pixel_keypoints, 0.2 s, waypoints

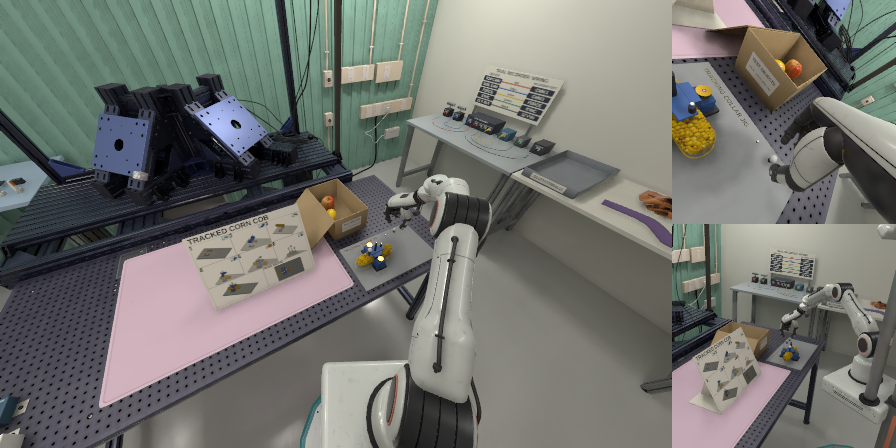R 289 -4 1086, 8 69 72, -74 -44 50, 26, tips 21 34 176, 21 100 178, 9 62 105, -14 57 94, -30 55 85. Base. Camera 848, 0 -71 -71

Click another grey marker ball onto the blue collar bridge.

R561472517561501520555497513t500500500i500500500m500501500r500500500l500500500 B500500500
